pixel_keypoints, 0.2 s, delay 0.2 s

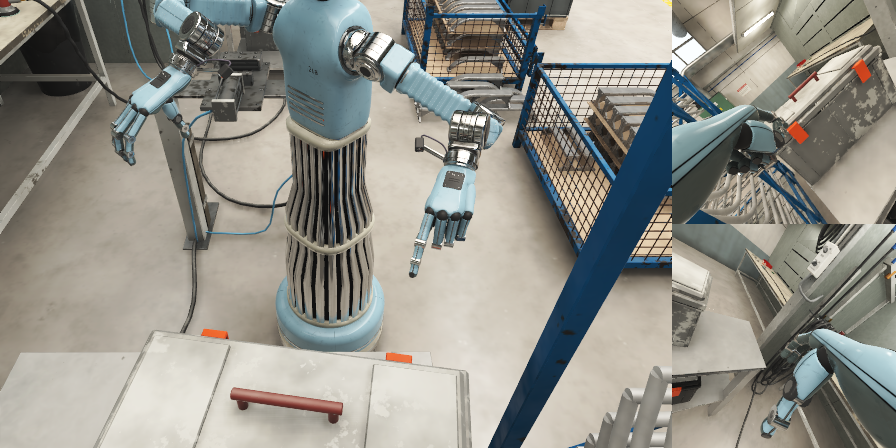R -377 -169 1069, 0 74 68, -70 48 -52, 108, tips 16 23 126, 25 155 127, 7 155 127, -11 156 122, -28 156 103. L 179 47 953, -5 84 55, 34 -50 79, 0, tips 35 -118 86, 32 -167 127, 6 -63 69, -9 -58 64, -21 -58 56. Camera 1012, 0 -74 -68

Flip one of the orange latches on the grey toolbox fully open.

R308303500348363500295398500 L587512457579593452579604450t500500500m500500500r500500500l501500500
